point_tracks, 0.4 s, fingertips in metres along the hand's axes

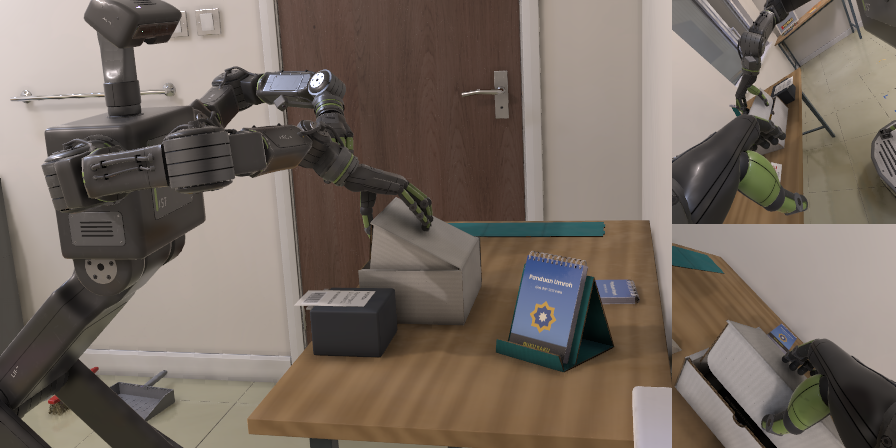R 109 10 1656, 30 92 24, 95 -30 -3, 77, tips 15 3 125, 21 98 126, 4 92 125, -12 91 121, -28 93 108. L -15 -97 1962, 8 100 2, -4 -2 100, 82, tips 15 2 124, 21 -95 126, 4 -95 125, -12 -96 121, -28 -96 107. Base. Camera 539, -7 -97 -23
0: (377.9, 164.5, 1.628)
1: (371.2, 237.3, 1.658)
2: (424.1, 220.6, 1.655)
3 thumb: (0.015, 0.003, 0.125)
4 index: (0.021, 0.098, 0.126)
5 middle: (0.004, 0.092, 0.125)
6 ring: (-0.012, 0.091, 0.121)
7 little: (-0.028, 0.093, 0.108)
10: (323.1, 118.1, 1.960)
11: (326.8, 176.7, 2.013)
12: (328.5, 175.3, 1.912)
13 thumb: (0.015, 0.002, 0.124)
14 index: (0.021, -0.095, 0.126)
15 middle: (0.004, -0.095, 0.125)
16 ring: (-0.012, -0.096, 0.121)
17 little: (-0.028, -0.096, 0.107)
base: (0.000, 0.000, 0.000)

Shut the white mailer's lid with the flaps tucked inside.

0: (378.2, 172.8, 1.636)
1: (361.9, 243.8, 1.664)
2: (416.1, 234.2, 1.665)
4 index: (0.021, 0.100, 0.125)
5 middle: (0.004, 0.091, 0.125)
10: (323.4, 118.2, 1.959)
11: (327.1, 176.8, 2.013)
12: (328.7, 175.4, 1.911)
13 thumb: (0.014, 0.002, 0.124)
15 middle: (0.004, -0.096, 0.125)
